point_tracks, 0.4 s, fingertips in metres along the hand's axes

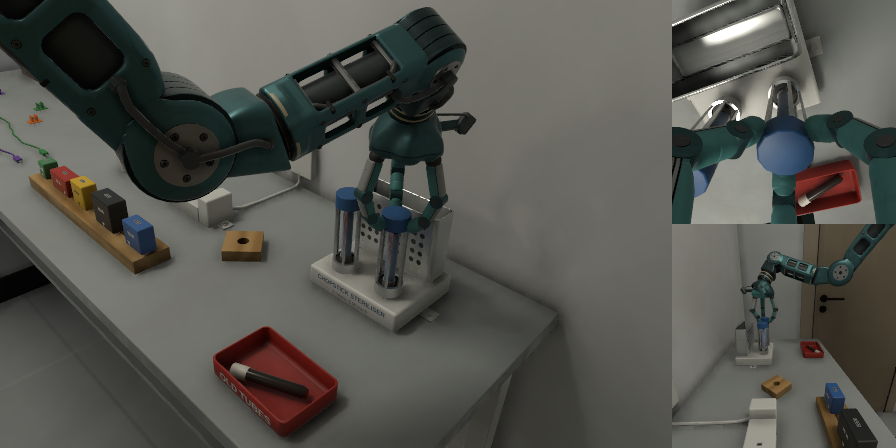R 80 -10 717, -5 86 50, -5 50 -86, 33, tips 0 -24 152, 22 13 152, -22 13 152. Base. Camera 1352, 4 -86 -51
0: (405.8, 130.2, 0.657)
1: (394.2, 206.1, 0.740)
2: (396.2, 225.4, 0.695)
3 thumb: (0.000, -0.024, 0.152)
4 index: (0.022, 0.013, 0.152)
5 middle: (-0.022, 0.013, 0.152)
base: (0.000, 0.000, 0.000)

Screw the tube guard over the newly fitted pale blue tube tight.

0: (404.9, 129.3, 0.655)
1: (406.6, 208.2, 0.733)
2: (383.1, 221.2, 0.700)
3 thumb: (0.000, 0.016, 0.124)
4 index: (-0.024, -0.014, 0.108)
5 middle: (0.025, -0.014, 0.109)
